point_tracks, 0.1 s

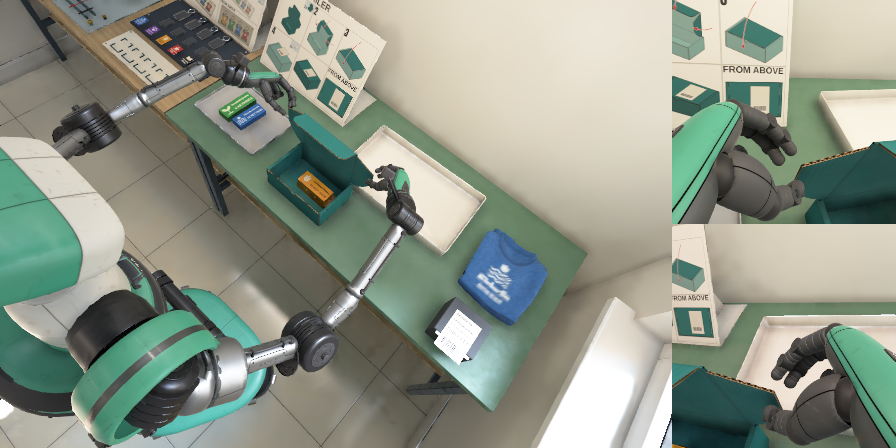R 106 -125 965, -58 -20 79, 71 -60 37, 25, tips 15 28 125, 24 67 125, 6 68 125, -10 40 66, -22 39 60. L -144 -340 1040, 49 72 49, -60 69 -41, 23, tips 15 -29 125, 24 -67 125, 6 -66 125, -10 -41 66, -21 -39 59. Base. Camera 974, 11 -43 -89
0: (407.3, 181.4, 0.871)
1: (368.7, 181.4, 0.957)
2: (379.7, 172.3, 0.974)
3: (0.015, 0.028, 0.125)
4: (0.024, 0.067, 0.125)
5: (0.006, 0.068, 0.125)
6: (-0.010, 0.040, 0.066)
7: (-0.022, 0.039, 0.060)
10: (260.8, 67.8, 0.982)
11: (280.5, 110.3, 1.032)
12: (290.2, 102.1, 1.049)
13: (0.015, -0.029, 0.125)
14: (0.024, -0.067, 0.125)
15: (0.006, -0.066, 0.125)
16: (-0.010, -0.041, 0.066)
17: (-0.021, -0.039, 0.059)
base: (0.000, 0.000, 0.000)

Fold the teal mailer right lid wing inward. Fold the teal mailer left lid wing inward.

0: (402.4, 176.2, 0.873)
1: (365.3, 177.1, 0.961)
2: (374.0, 169.5, 0.975)
3: (0.015, 0.033, 0.125)
4: (0.024, 0.062, 0.125)
5: (0.006, 0.064, 0.125)
7: (-0.021, 0.039, 0.059)
10: (266.0, 71.8, 0.977)
11: (285.4, 113.9, 1.031)
12: (293.6, 107.2, 1.045)
13: (0.015, -0.032, 0.125)
14: (0.024, -0.063, 0.125)
15: (0.006, -0.061, 0.125)
16: (-0.010, -0.041, 0.065)
